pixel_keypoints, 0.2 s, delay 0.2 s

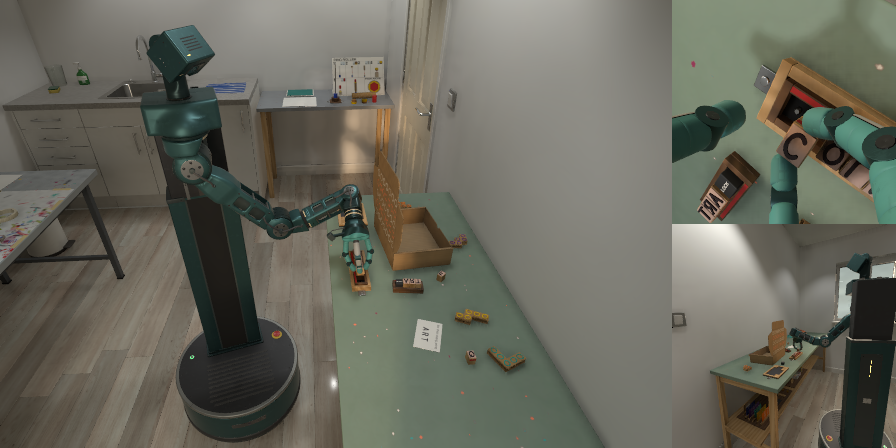R 79 141 1331, 13 98 15, 5 -15 99, 37, tips 0 -36 152, 20 11 156, -19 11 155. Base. Camera 929, -1 -83 -55

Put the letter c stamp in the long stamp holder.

R518515506522569512522564501t500500500i494496498m507496497 B500500500
